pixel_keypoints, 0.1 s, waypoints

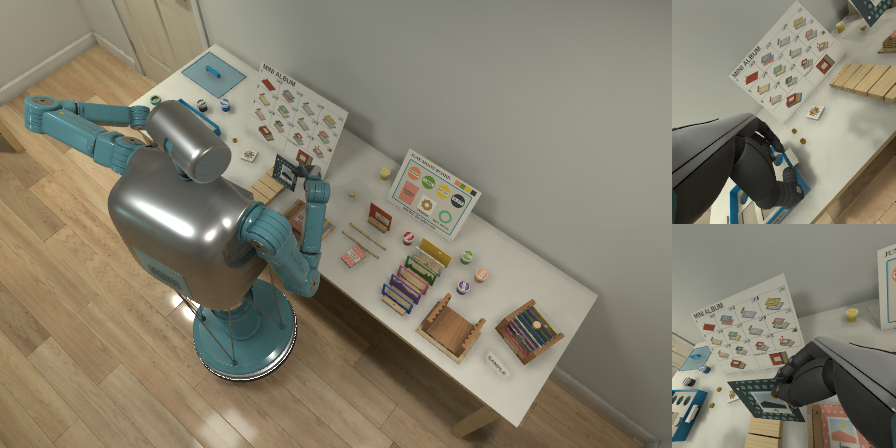R -137 -182 1721, -75 -17 64, 65 -36 67, 0, tips 15 42 124, 21 53 126, 4 54 125. L -559 -304 1842, -1 49 87, -73 59 -34, 16, tips 17 -25 106, 17 -69 108, 7 -44 74. Base. Camera 2438, 1 -49 -87

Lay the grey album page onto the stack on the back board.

R490427503460424498463423499t502520491i499486494m500494497 L340343500343381499353371501t500500500i500500500m500500500 B500500500
